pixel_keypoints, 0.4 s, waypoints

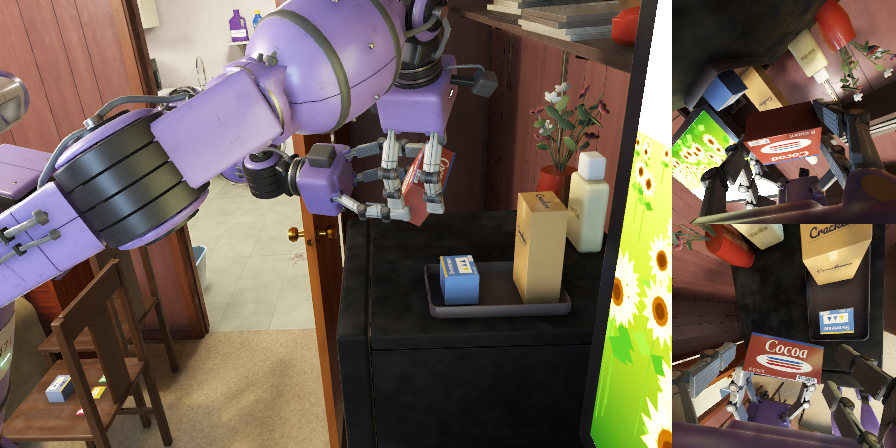R 131 -73 739, 22 65 72, -34 75 -57, 124. L 110 -55 776, 91 12 -39, 34 -75 57, 91. Camera 1565, -9 -91 -41

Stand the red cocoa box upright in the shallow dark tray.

R582319500599385487581463514 L499433500580407498562482501
